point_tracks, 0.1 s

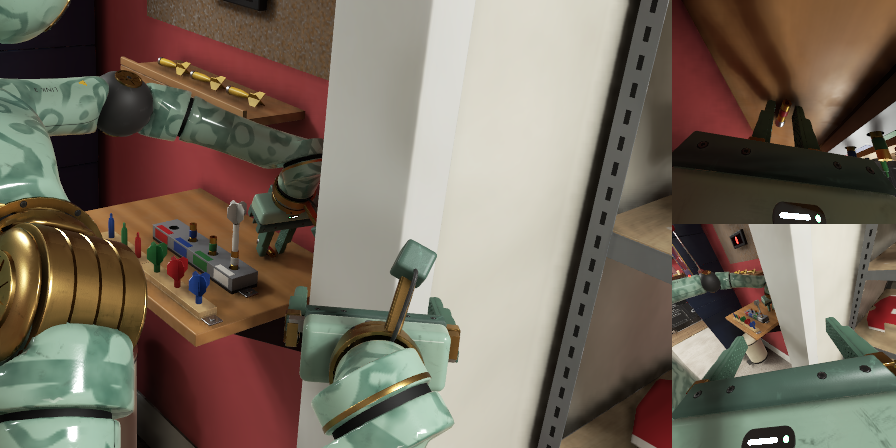R 29 74 733, -1 -24 97, 100 8 3, 110. L -111 39 1411, -31 65 70, -86 13 -50, 25. Base. Camera 616, 9 -92 -39
0: (374.2, 358.7, 0.616)
1: (294.7, 299.6, 0.731)
2: (439.1, 311.4, 0.734)
10: (289.2, 199.2, 1.328)
11: (258.6, 247.5, 1.400)
12: (282.2, 243.8, 1.423)
base: (0.000, 0.000, 0.000)

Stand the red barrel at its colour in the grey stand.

0: (373.9, 358.7, 0.616)
1: (294.5, 299.5, 0.731)
2: (439.0, 311.3, 0.734)
10: (288.8, 199.6, 1.328)
11: (264.9, 246.8, 1.406)
12: (275.4, 245.2, 1.416)
